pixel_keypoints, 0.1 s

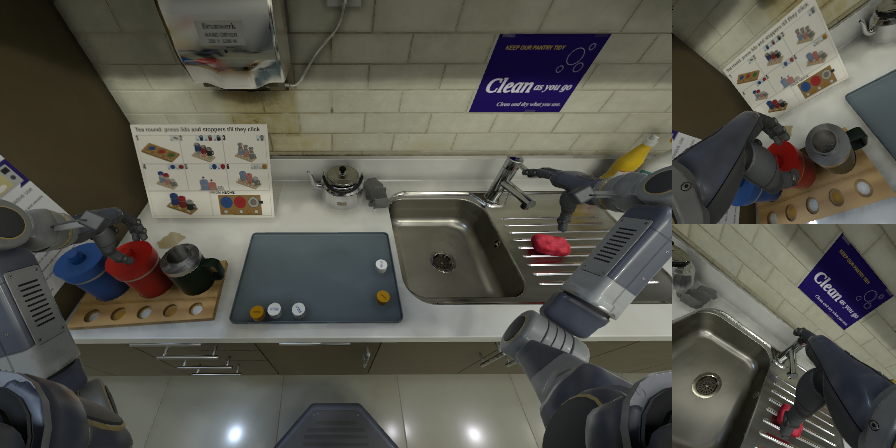R 484 -41 603, 0 49 87, -1 -87 49, 96, tips -12 -11 117, 26 138 102, 4 140 113, -16 134 108, -36 121 88. L -437 50 547, 5 64 77, 14 76 -64, 46, tips 15 -16 124, 23 -77 126, 7 -78 125, -10 -40 66, -21 -39 60. Base. Head 0 49. Camera 651, 0 -66 -75

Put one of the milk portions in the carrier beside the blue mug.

R743423501711505501692444501i500501499m499500500r500499500l500500500 L280495506319567507324525510t500500500i501500500m500500500r500500500l500500499 B500500500
